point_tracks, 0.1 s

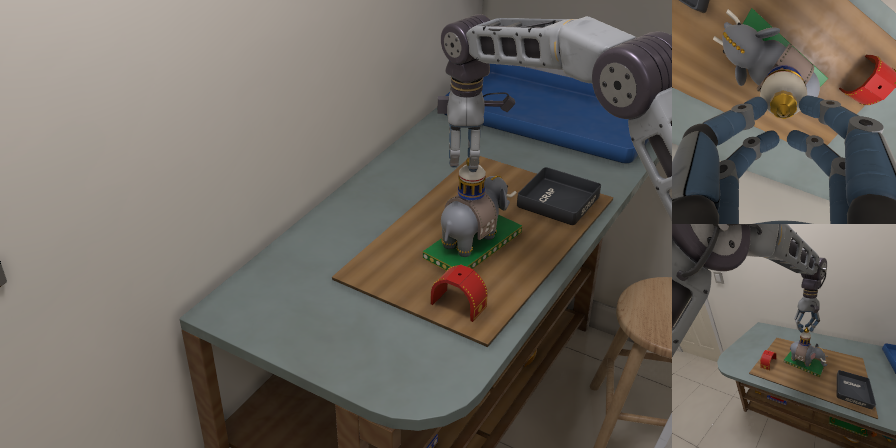R 250 -128 1728, 5 81 58, -8 58 -81, 29, tips 18 -23 147, 18 22 146, -18 10 144, -18 -13 144. Base. Camera 1131, -5 -82 -58
0: (464.8, 103.2, 1.658)
1: (461.9, 151.3, 1.747)
2: (462.7, 164.3, 1.708)
3: (0.018, -0.023, 0.147)
4: (0.018, 0.022, 0.146)
5: (-0.018, 0.010, 0.144)
6: (-0.018, -0.013, 0.144)
base: (0.000, 0.000, 0.000)

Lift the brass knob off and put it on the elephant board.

0: (466.2, 101.3, 1.664)
1: (468.7, 149.7, 1.751)
2: (458.1, 161.9, 1.716)
3: (0.018, -0.024, 0.147)
4: (0.018, 0.024, 0.147)
5: (-0.018, 0.021, 0.146)
6: (-0.018, -0.021, 0.146)
